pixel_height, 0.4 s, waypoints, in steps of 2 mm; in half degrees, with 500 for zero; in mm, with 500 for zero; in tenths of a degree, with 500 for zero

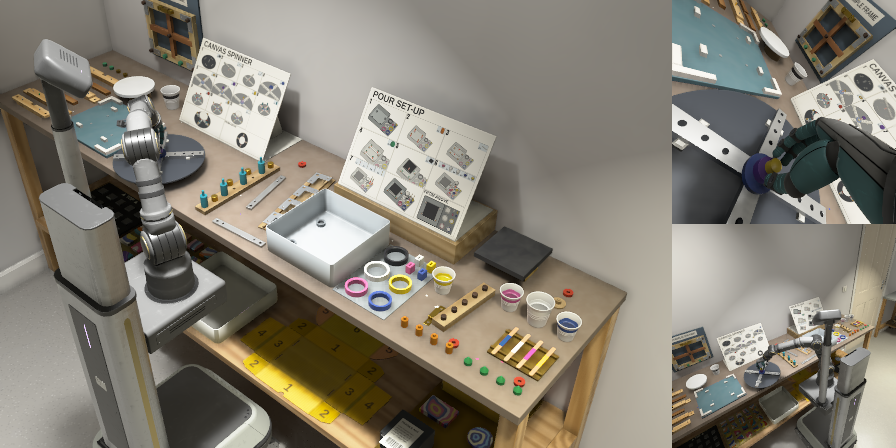R -576 1304 2121, 0 100 0, 12 0 99, 20, tips 12 23 105, 20 56 105, 5 55 105. Base. Camera 2248, 0 61 79, 100 1 0

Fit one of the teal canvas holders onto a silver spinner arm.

R169142484500489501513t501493500i500507500m500507500 B500501500
